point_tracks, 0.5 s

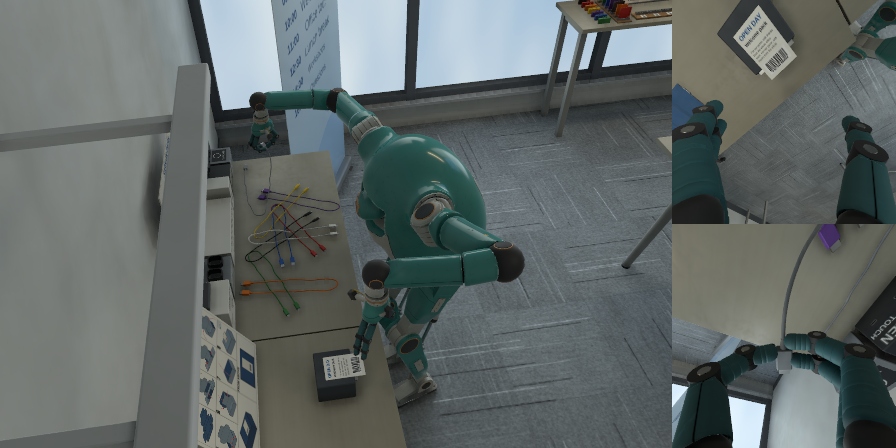R -286 -305 2438, 1 65 76, -84 42 -35, 8, tips 0 -15 130, 12 8 130, -12 13 131. L 107 292 1602, 4 73 68, 60 -56 57, 126, tips 0 75 145, 12 -74 147, -12 -74 147. Base. Camera 2312, -5 -73 -69
0: (261.0, 124.3, 2.347)
1: (267.3, 146.1, 2.443)
2: (261.1, 148.7, 2.433)
3: (0.000, -0.015, 0.130)
4: (0.012, 0.008, 0.130)
5: (-0.012, 0.013, 0.131)
10: (375.5, 304.0, 1.520)
11: (390.5, 315.0, 1.643)
12: (359.5, 351.7, 1.560)
13: (0.000, 0.075, 0.145)
14: (0.012, -0.074, 0.147)
15: (-0.012, -0.074, 0.147)
base: (0.000, 0.000, 0.000)

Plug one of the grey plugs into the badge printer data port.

0: (270.1, 107.7, 2.291)
1: (264.6, 130.2, 2.383)
2: (263.4, 133.1, 2.369)
3: (0.000, -0.003, 0.123)
4: (0.012, 0.000, 0.126)
5: (-0.012, 0.002, 0.126)
10: (375.6, 304.0, 1.520)
11: (390.6, 315.1, 1.643)
12: (359.6, 351.7, 1.560)
